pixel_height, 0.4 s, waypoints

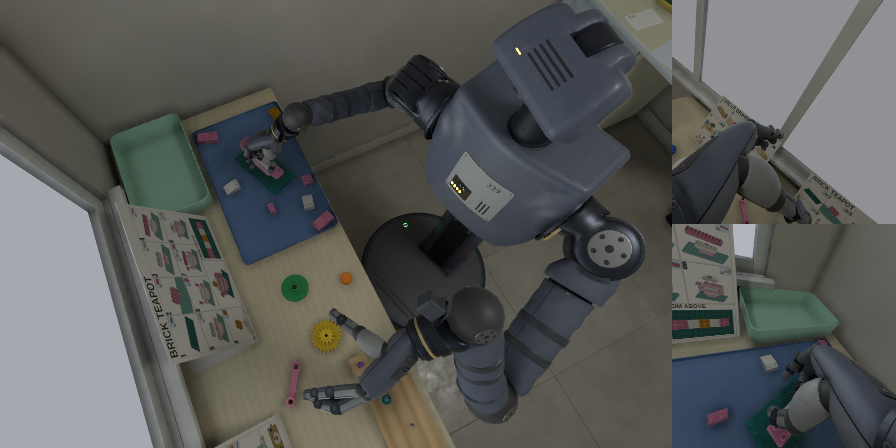R -221 1038 574, -8 95 -30, -96 0 26, 25, tips 15 19 124, 15 75 125, 6 43 74, -10 40 66, -21 39 60. L -18 618 31, -84 48 27, 29 -4 96, 96, tips 15 12 123, 21 -106 124, 4 -106 125, -13 -107 122, -28 -104 102. Base. Camera 1160, 0 93 36, 100 0 0

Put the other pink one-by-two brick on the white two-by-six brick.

R269182109493549504501t500500500m500500500r500500500l500501499 L324354542 B500500500
